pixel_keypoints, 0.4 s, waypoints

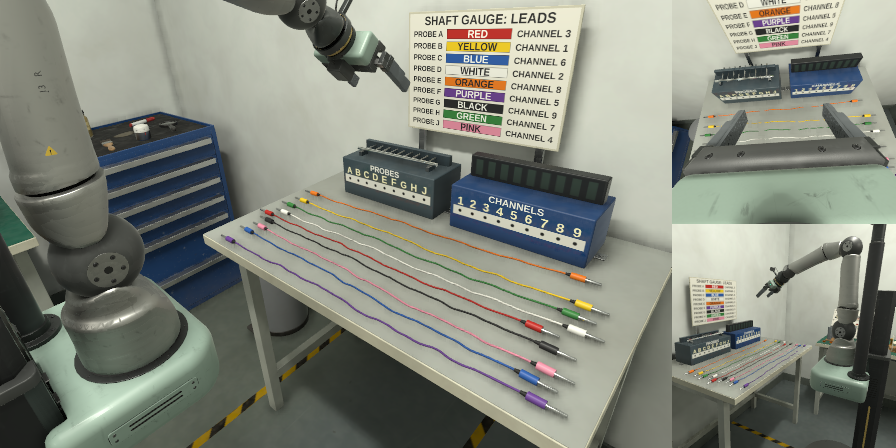R 76 -265 787, 58 27 77, 72 28 -64, 110. Base. Camera 557, -7 -88 -47

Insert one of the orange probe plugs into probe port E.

R506310558516349549568362554 B500500500
